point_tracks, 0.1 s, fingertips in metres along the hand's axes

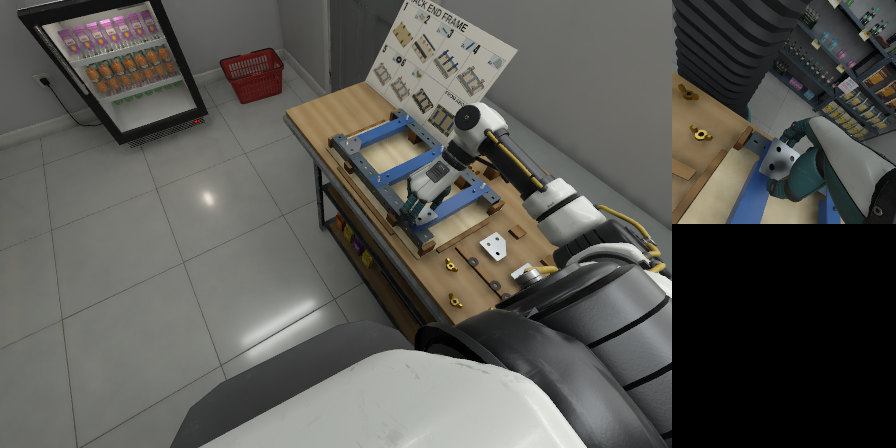R 206 -28 736, -2 55 84, -86 41 -29, 57, tips 15 12 125, 24 84 126, 7 84 125, -10 42 59, -21 41 54. Base. Head -26 57. Camera 709, 0 -54 -84
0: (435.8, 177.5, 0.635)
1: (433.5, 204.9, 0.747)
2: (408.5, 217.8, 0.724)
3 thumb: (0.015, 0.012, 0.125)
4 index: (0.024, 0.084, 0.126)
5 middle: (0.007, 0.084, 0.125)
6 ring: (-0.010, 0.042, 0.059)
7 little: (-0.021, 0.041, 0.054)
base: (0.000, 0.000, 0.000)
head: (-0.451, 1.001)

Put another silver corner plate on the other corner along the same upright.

0: (433.8, 177.8, 0.640)
1: (429.8, 206.7, 0.748)
2: (409.8, 217.3, 0.730)
3 thumb: (0.015, 0.018, 0.124)
4 index: (0.024, 0.081, 0.126)
5 middle: (0.006, 0.080, 0.125)
6 ring: (-0.010, 0.042, 0.058)
7 little: (-0.021, 0.040, 0.054)
